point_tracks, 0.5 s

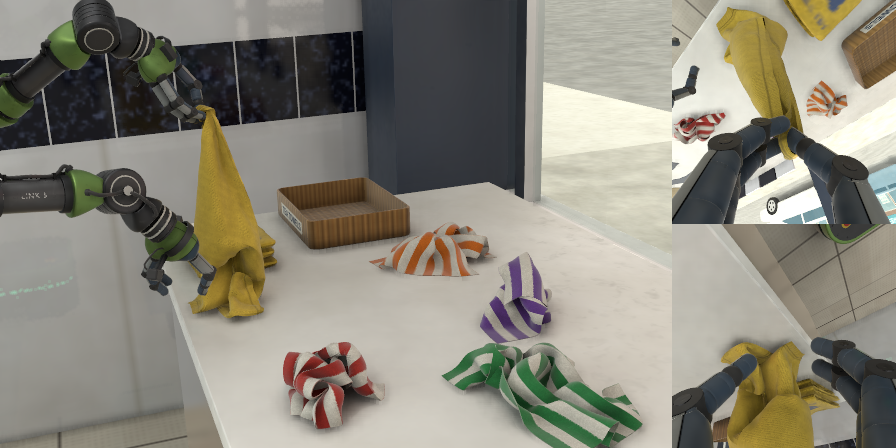R -270 109 1511, 4 69 73, -98 -10 15, 50, tips 0 -34 146, 12 33 147, -12 33 147. L -259 -207 1586, 56 78 28, 41 -56 72, 0, tips 0 7 146, 12 -3 147, -12 -6 148. Base. Camera 644, -5 -95 -30
0: (170.2, 239.0, 1.424)
1: (201.3, 286.9, 1.506)
2: (163.2, 282.5, 1.516)
3: (0.000, -0.034, 0.146)
4: (0.012, 0.033, 0.147)
5: (-0.012, 0.033, 0.147)
10: (155.3, 57.7, 1.552)
11: (198.3, 109.0, 1.593)
12: (192.6, 114.0, 1.579)
13: (0.000, 0.007, 0.146)
14: (0.012, -0.003, 0.147)
15: (-0.012, -0.006, 0.148)
base: (0.000, 0.000, 0.000)

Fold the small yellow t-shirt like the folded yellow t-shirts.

0: (139.2, 228.8, 1.453)
1: (180.2, 280.8, 1.513)
2: (150.1, 274.1, 1.546)
10: (155.4, 57.7, 1.552)
11: (198.4, 109.0, 1.593)
12: (192.7, 114.0, 1.579)
13: (0.000, -0.020, 0.130)
14: (0.012, 0.017, 0.136)
15: (-0.012, 0.015, 0.136)
